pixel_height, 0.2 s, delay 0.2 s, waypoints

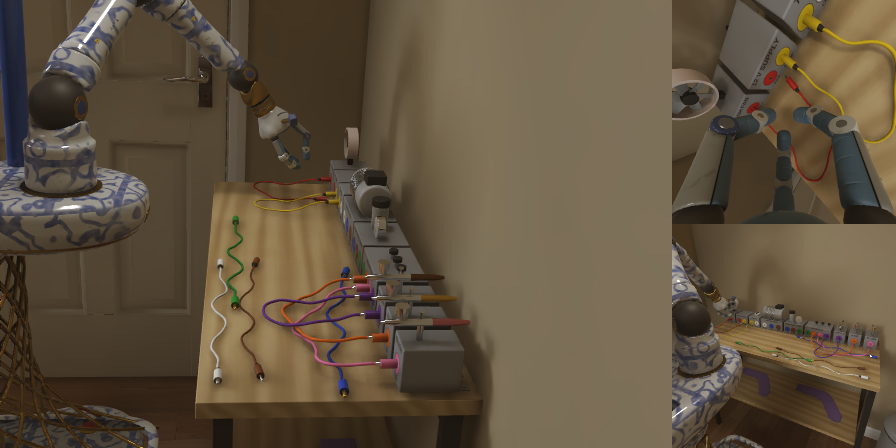R -59 554 1926, 56 82 10, -81 57 -14, 24, tips 0 -19 147, 18 11 147, -18 10 147. Base. Camera 660, 2 35 94, 100 -6 0

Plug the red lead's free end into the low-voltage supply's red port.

R303169079500540483499t500500500i500500500m500500500 B500500500
